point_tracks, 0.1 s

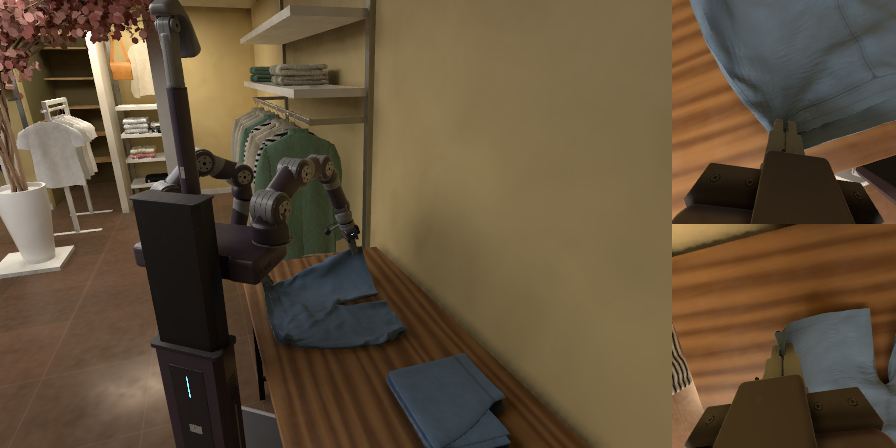R 81 120 1762, 26 86 43, 31 34 -89, 6. L -275 246 1631, 54 75 39, -17 55 -82, 5. Base. Camera 877, -1 -93 -36
0: (346.4, 226.9, 1.710)
1: (352.1, 248.8, 1.773)
2: (354.2, 251.2, 1.750)
10: (250.3, 261.9, 1.584)
11: (267.4, 284.5, 1.621)
12: (269.3, 280.4, 1.641)
base: (0.000, 0.000, 0.000)

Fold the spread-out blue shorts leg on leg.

0: (347.6, 221.2, 1.681)
1: (353.6, 243.8, 1.742)
2: (355.5, 245.9, 1.721)
10: (251.3, 259.7, 1.580)
11: (267.4, 283.0, 1.617)
12: (269.5, 279.6, 1.633)
